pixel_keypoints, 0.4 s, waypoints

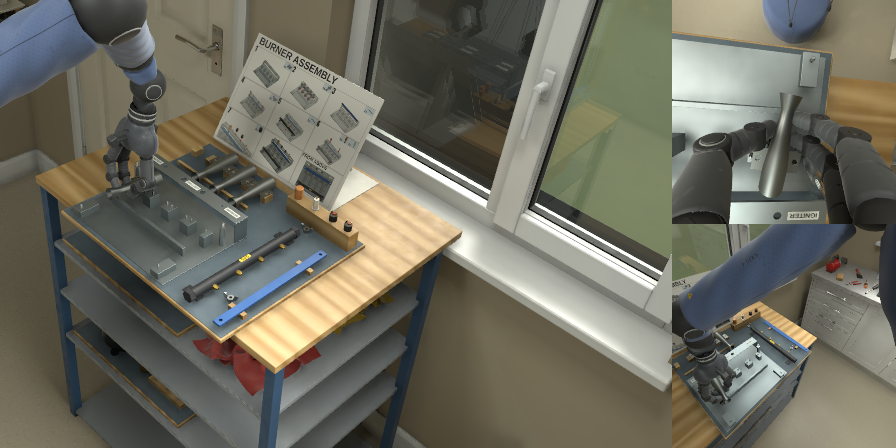R -478 -86 1890, -30 80 52, -74 -54 40, 14, tips 0 -20 175, 15 19 176, -15 14 179. Base. Camera 2131, 12 -77 -62

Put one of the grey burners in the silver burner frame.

R301381499296449504290442499t500523489i500483493m500472486 B500500500
